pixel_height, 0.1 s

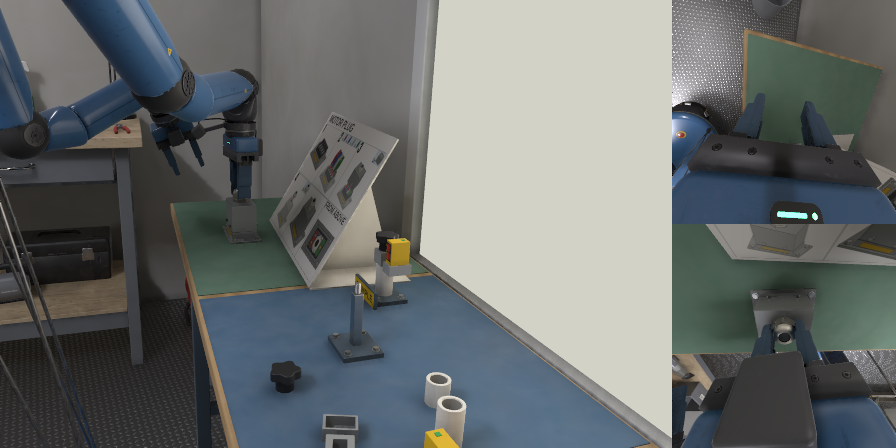R -200 308 1248, 0 100 0, 47 0 -88, 32. L -354 286 1411, 23 90 37, 91 -34 26, 52. Base. Camera 410, 1 29 96, 100 -3 0

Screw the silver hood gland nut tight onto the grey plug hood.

R240190101500553500499 L187163124 B500500500
